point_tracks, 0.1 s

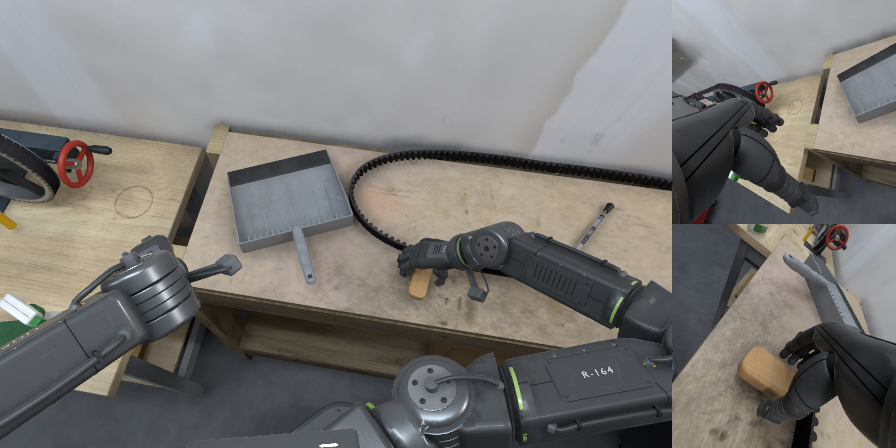R 171 106 860, 1 52 85, -94 -30 19, 56, tips 13 5 105, 18 73 105, 3 74 105, -10 74 102, -23 76 91. L -221 73 606, 0 46 89, 58 72 -37, 81, tips 13 10 103, 18 -89 104, 3 -90 105, -11 -90 102, -24 -88 86. Camera 1755, 0 -46 -89
0: (431.4, 247.4, 0.758)
1: (438.8, 281.9, 0.853)
2: (401.9, 269.7, 0.868)
3: (0.013, 0.005, 0.105)
4: (0.018, 0.073, 0.105)
5: (0.003, 0.074, 0.105)
6: (-0.010, 0.074, 0.102)
7: (-0.023, 0.076, 0.091)
10: (144.3, 238.3, 0.499)
11: (194.5, 302.8, 0.587)
12: (162.8, 248.1, 0.625)
13: (0.013, 0.010, 0.103)
14: (0.018, -0.089, 0.104)
15: (0.003, -0.090, 0.105)
16: (-0.011, -0.090, 0.102)
17: (-0.024, -0.088, 0.086)

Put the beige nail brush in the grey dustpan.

0: (431.0, 248.2, 0.761)
1: (438.6, 282.5, 0.856)
2: (401.8, 270.3, 0.871)
10: (144.3, 238.5, 0.499)
11: (194.5, 302.9, 0.587)
12: (162.8, 248.1, 0.625)
